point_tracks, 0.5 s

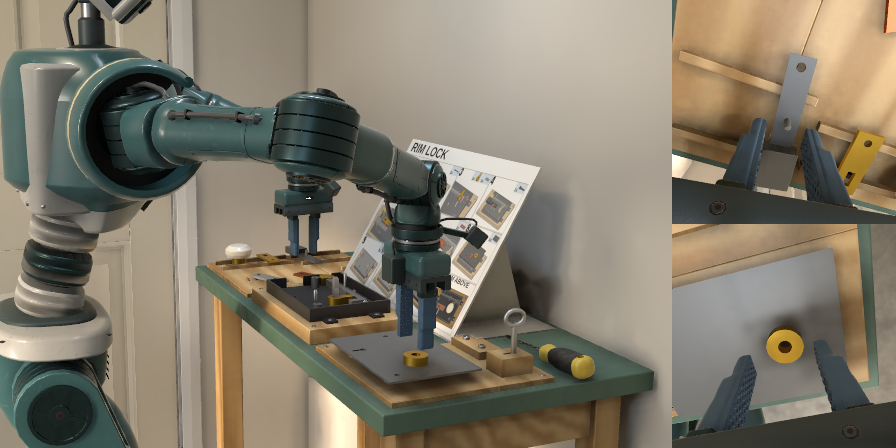R 108 150 1391, 0 98 21, 39 19 -90, 50. L -65 49 2059, -1 98 19, -87 9 -49, 31. Base. Camera 477, 0 -98 -20
0: (415.6, 247.0, 1.366)
1: (402.4, 325.3, 1.422)
2: (426.2, 340.1, 1.359)
10: (302.8, 188.6, 2.036)
11: (291.6, 248.5, 2.047)
12: (313.8, 246.0, 2.072)
base: (0.000, 0.000, 0.000)

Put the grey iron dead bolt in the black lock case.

0: (415.5, 246.9, 1.366)
1: (402.3, 325.2, 1.422)
2: (426.2, 340.0, 1.359)
10: (302.7, 190.8, 2.037)
11: (296.1, 250.2, 2.053)
12: (309.1, 248.6, 2.068)
